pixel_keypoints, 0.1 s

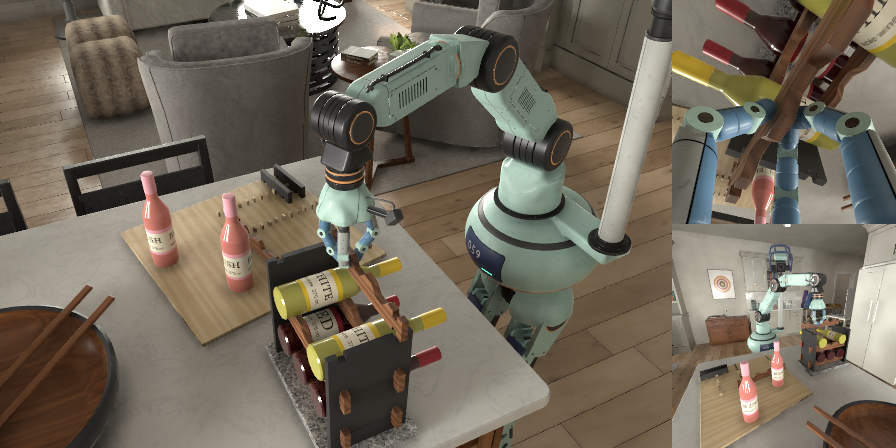R 19 57 1045, 3 83 56, -91 25 -32, 5, tips 0 -15 145, 5 7 142, -5 7 141. Base. Camera 954, -2 -80 -60

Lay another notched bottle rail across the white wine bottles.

R509460502522545504498556498t500528482i475482476m524482477 B500500500
